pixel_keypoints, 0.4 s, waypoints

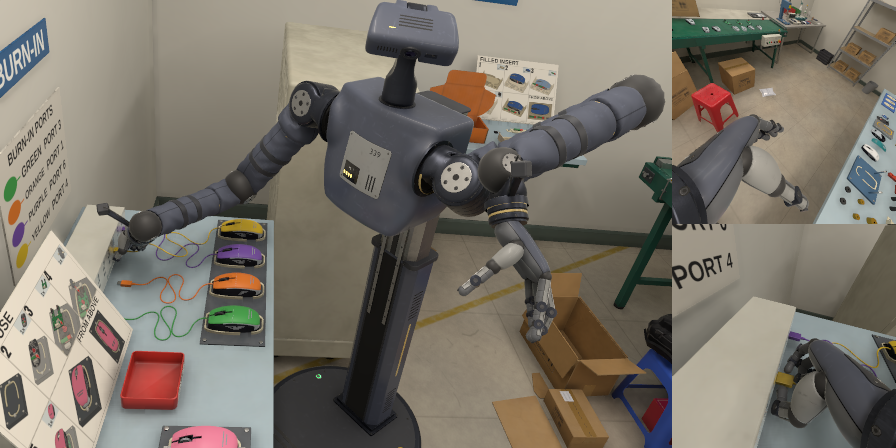R -571 77 1542, -58 69 43, -1 -54 84, 12, tips 17 28 106, 17 66 109, 6 44 68, -10 41 59, -22 40 53. L 240 126 858, -55 82 -18, -83 -53 16, 96, tips 15 12 123, 21 -106 124, 4 -106 125, -13 -107 122, -28 -104 102. Base. Camera 991, 14 -84 -53

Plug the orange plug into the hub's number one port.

R314496506292547506294539501t500500500i500499499m500499507r500499507l501499504 L702527500
